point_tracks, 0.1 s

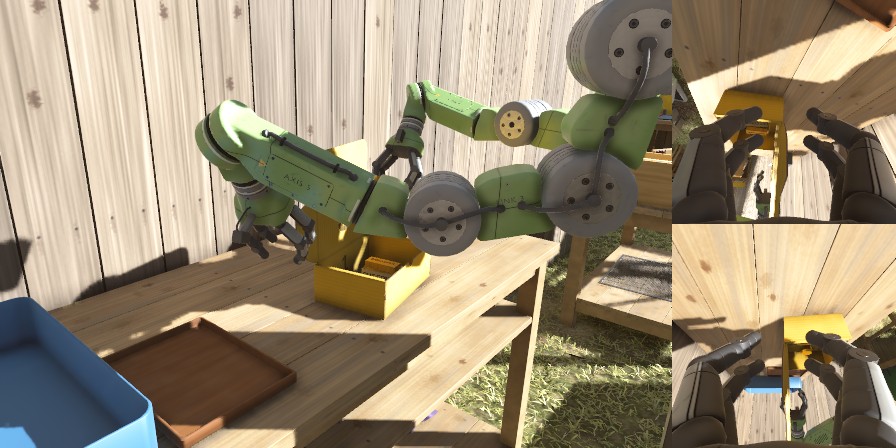R 141 -92 1272, -31 93 -19, 83 17 -53, 48, tips 19 -32 146, 18 32 147, -18 32 146, -18 -32 146. L -90 40 890, 22 65 73, -92 -11 37, 49, tips 19 32 146, 18 -32 146, -18 -32 147, -18 32 147. Base. Camera 480, 0 -95 -32
0: (405.3, 142.6, 1.295)
1: (379.5, 184.3, 1.290)
2: (404.1, 187.8, 1.254)
3: (0.019, -0.032, 0.146)
4: (0.018, 0.032, 0.147)
5: (-0.018, 0.032, 0.146)
6: (-0.018, -0.032, 0.146)
10: (260.7, 198.8, 0.803)
11: (266.0, 243.4, 0.903)
12: (300.8, 248.3, 0.877)
13: (0.019, 0.032, 0.146)
14: (0.018, -0.032, 0.146)
15: (-0.018, -0.032, 0.147)
16: (-0.018, 0.032, 0.147)
base: (0.000, 0.000, 0.000)

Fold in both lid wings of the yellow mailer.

0: (403.0, 142.3, 1.300)
1: (377.9, 183.9, 1.292)
2: (402.9, 187.4, 1.258)
4: (0.018, 0.033, 0.146)
5: (-0.018, 0.033, 0.146)
10: (248.9, 198.3, 0.809)
11: (262.1, 239.5, 0.913)
12: (293.5, 246.6, 0.880)
14: (0.018, -0.033, 0.146)
15: (-0.018, -0.033, 0.147)
